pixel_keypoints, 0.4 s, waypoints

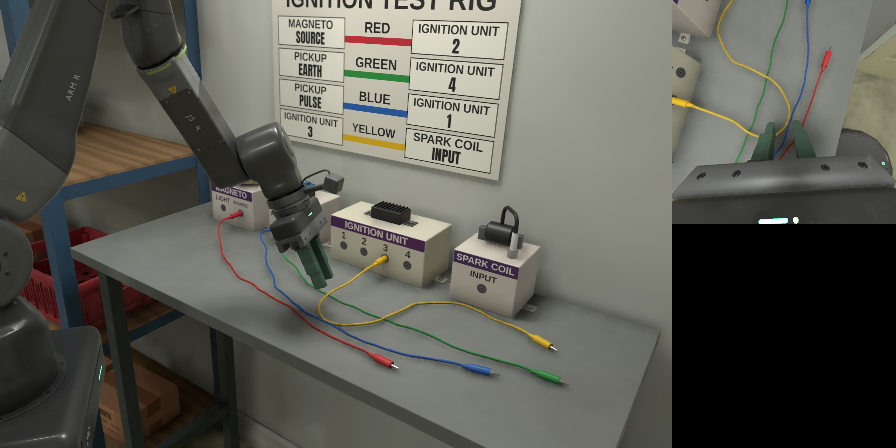R -23 87 913, 37 90 23, -30 35 -89, 24. Camera 496, 2 -93 -37

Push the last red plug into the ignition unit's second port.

R521547398553654378535671383
